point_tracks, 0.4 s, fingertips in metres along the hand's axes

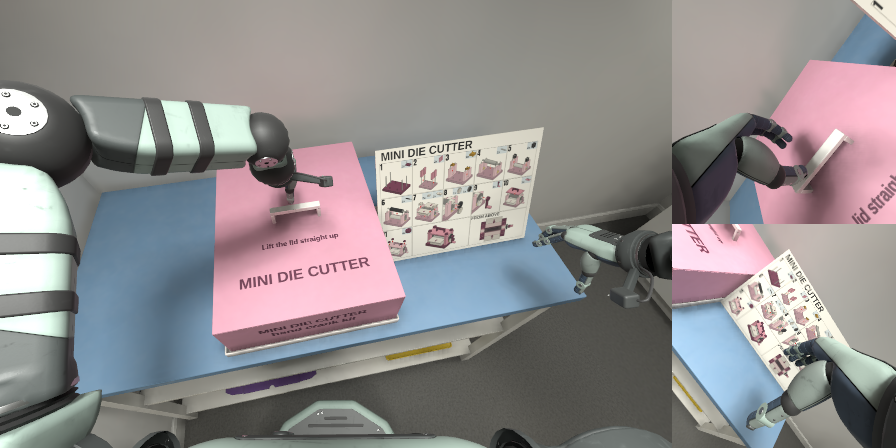R 400 72 557, 1 57 82, -34 -77 54, 81, tips 13 -11 103, 18 89 104, 3 90 105, -10 90 102. L -99 -73 676, -2 58 82, 10 81 -57, 35, tips 13 -15 105, 20 -63 105, 5 -64 105, -8 -34 56. Base. Head 0 55. Camera 741, 0 -58 -82
0: (604.7, 225.0, 0.459)
1: (579.0, 287.8, 0.530)
2: (538.2, 240.6, 0.584)
3 thumb: (0.013, -0.011, 0.103)
4 index: (0.018, 0.089, 0.104)
5 middle: (0.003, 0.090, 0.105)
6 ring: (-0.010, 0.090, 0.102)
10: (283.2, 146.5, 0.578)
11: (289.9, 199.1, 0.660)
12: (289.4, 180.0, 0.692)
13 thumb: (0.013, -0.015, 0.105)
14 index: (0.020, -0.063, 0.105)
15 middle: (0.005, -0.064, 0.105)
16 ring: (-0.008, -0.034, 0.056)
base: (0.000, 0.000, 0.000)
head: (-0.006, 0.954)

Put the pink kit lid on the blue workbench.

0: (604.6, 225.0, 0.459)
1: (579.0, 287.7, 0.530)
2: (538.3, 240.6, 0.585)
3 thumb: (0.013, -0.010, 0.103)
6 ring: (-0.011, 0.090, 0.102)
10: (285.4, 159.5, 0.601)
11: (292.5, 208.9, 0.683)
12: (292.0, 189.8, 0.715)
15 middle: (0.005, -0.064, 0.106)
16 ring: (-0.008, -0.034, 0.055)
